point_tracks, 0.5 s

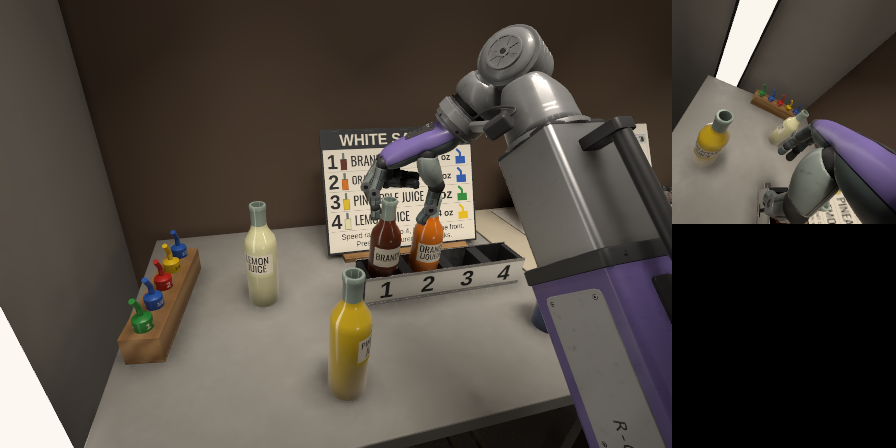R 91 -17 522, -2 88 47, -96 -14 22, 50, tips 15 15 122, 24 80 123, 7 80 123, -9 31 78, -18 32 70. Base. Camera 466, 3 -88 -46
0: (407.4, 128.4, 0.465)
1: (422.3, 214.9, 0.514)
2: (373.7, 208.3, 0.530)
3: (0.015, 0.015, 0.122)
4: (0.024, 0.080, 0.123)
5: (0.007, 0.080, 0.123)
6: (-0.009, 0.031, 0.078)
7: (-0.018, 0.032, 0.070)
base: (0.000, 0.000, 0.000)

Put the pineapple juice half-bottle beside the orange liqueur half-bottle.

0: (365.3, 147.3, 0.386)
1: (387.8, 245.5, 0.439)
2: (330.3, 241.4, 0.444)
7: (-0.018, 0.032, 0.071)
